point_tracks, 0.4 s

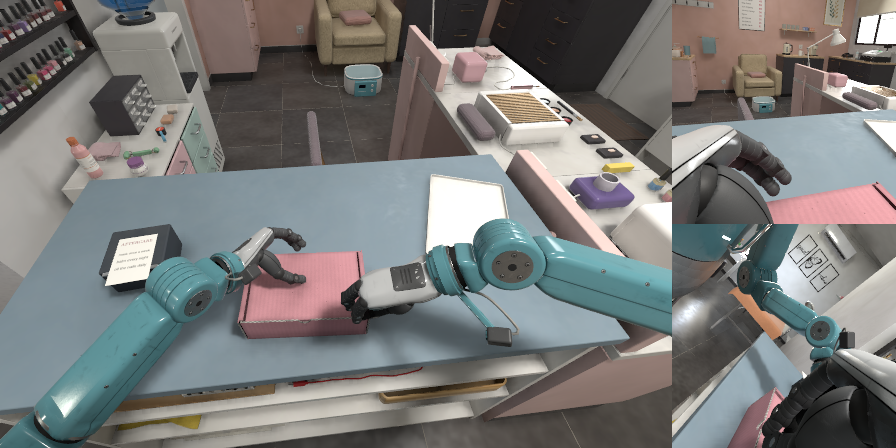R 37 138 469, -35 56 75, -94 -16 -32, 0, tips 15 41 124, 22 51 125, 4 50 124. L -71 70 586, 70 37 61, 11 79 -61, 60, tips 14 -9 124, 21 -85 126, 4 -84 125. Base. Camera 1439, 0 -67 -74
0: (398.9, 280.9, 0.379)
1: (365.3, 313.5, 0.472)
2: (353.4, 312.7, 0.466)
3: (0.015, 0.041, 0.124)
4: (0.022, 0.051, 0.125)
5: (0.004, 0.050, 0.124)
10: (242.6, 238.3, 0.513)
11: (298.9, 278.3, 0.561)
12: (297.3, 242.3, 0.610)
13: (0.014, -0.009, 0.124)
14: (0.021, -0.085, 0.126)
15: (0.004, -0.084, 0.125)
base: (0.000, 0.000, 0.000)

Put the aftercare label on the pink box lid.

0: (390.8, 264.5, 0.390)
1: (364.3, 300.6, 0.484)
2: (352.4, 299.6, 0.479)
3: (0.015, 0.043, 0.123)
4: (0.021, 0.048, 0.124)
5: (0.004, 0.049, 0.124)
10: (182.5, 224.6, 0.497)
11: (247.7, 264.8, 0.522)
12: (252.1, 244.5, 0.566)
13: (0.015, -0.023, 0.124)
14: (0.021, -0.072, 0.126)
15: (0.004, -0.072, 0.125)
